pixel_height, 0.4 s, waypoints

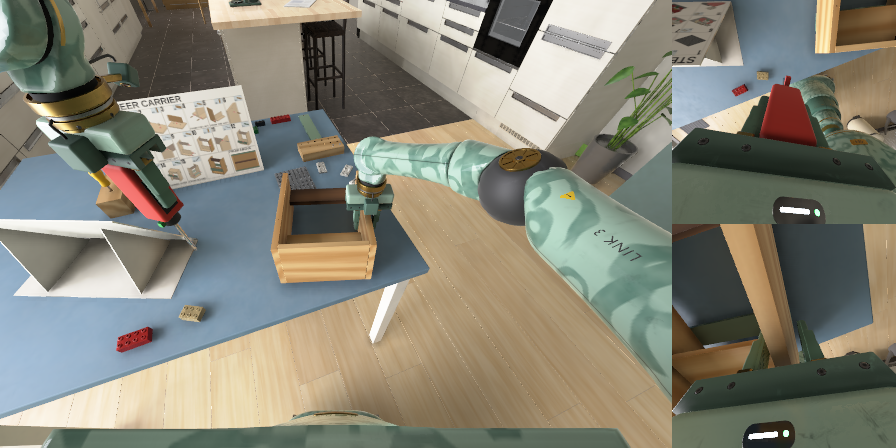R 79 530 443, -2 100 -7, 100 3 6, 37. L -273 259 273, 2 100 1, 96 -2 -26, 42. Base. Head 0 50. Camera 636, 0 77 64, 100 0 0

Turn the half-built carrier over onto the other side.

R365216136501500501500 L150193378500500500490 B500501500
